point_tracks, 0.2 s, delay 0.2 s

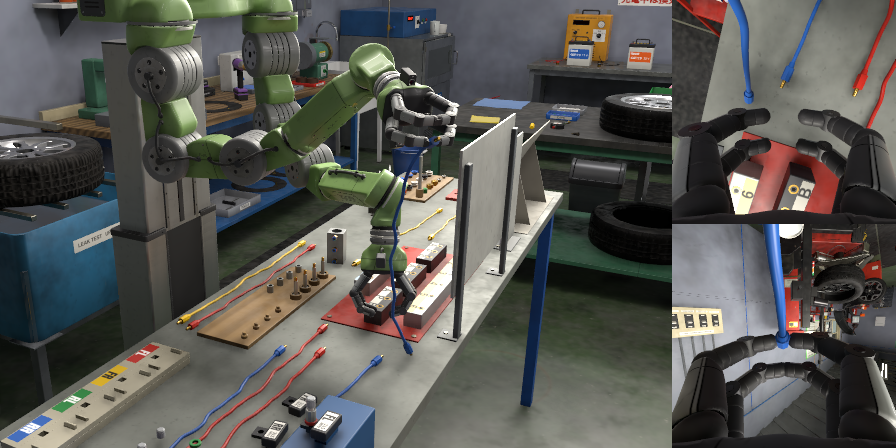R 153 -136 1064, 35 55 -76, 93 -11 35, 9, tips 17 -13 131, 18 12 130, -18 5 131, -18 -5 131. L 94 188 1424, -2 100 5, -98 -3 17, 27, tips 18 21 131, 18 -22 131, -18 -22 131, -18 22 131. Base. Camera 720, 1 -94 -34
0: (402.4, 100.4, 1.155)
1: (427.1, 134.0, 1.059)
2: (444.1, 132.8, 1.069)
3: (0.017, -0.013, 0.131)
4: (0.018, 0.012, 0.130)
5: (-0.018, 0.005, 0.131)
6: (-0.018, -0.005, 0.131)
10: (383.2, 256.7, 1.418)
11: (370.1, 315.0, 1.428)
12: (393.1, 316.3, 1.420)
13: (0.018, 0.021, 0.131)
14: (0.018, -0.022, 0.131)
15: (-0.018, -0.022, 0.131)
16: (-0.018, 0.022, 0.131)
base: (0.000, 0.000, 0.000)

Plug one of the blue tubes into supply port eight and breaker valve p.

0: (402.2, 100.4, 1.155)
1: (429.6, 133.9, 1.060)
2: (441.2, 133.0, 1.067)
3: (0.018, 0.007, 0.116)
4: (0.018, -0.016, 0.108)
5: (-0.018, -0.024, 0.106)
6: (-0.018, 0.024, 0.105)
10: (409.7, 269.5, 1.414)
11: (397.6, 325.4, 1.443)
12: (419.2, 328.6, 1.422)
13: (0.018, 0.021, 0.130)
